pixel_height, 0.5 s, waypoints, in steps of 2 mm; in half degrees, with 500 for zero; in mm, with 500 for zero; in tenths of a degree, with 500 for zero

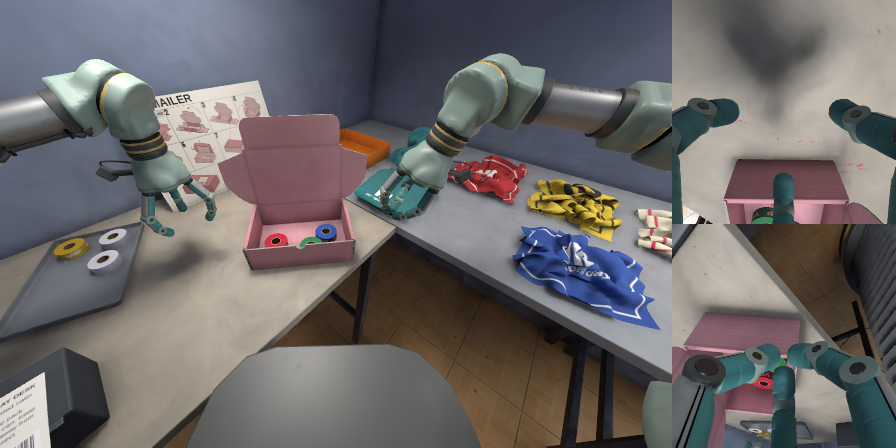R 122 296 374, -35 93 5, -35 -8 -93, 8, tips 0 -12 147, 10 6 147, -11 6 147. L -331 322 380, -1 100 1, -62 -1 78, 75, tips 0 46 146, 39 -23 147, -39 -23 146. Base. Camera 1292, 0 67 74, 100 0 0

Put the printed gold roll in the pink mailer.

R392209498500500500499t500500500i499500500m500500500 L098220479505457503501i500500500m500500500 B500500500
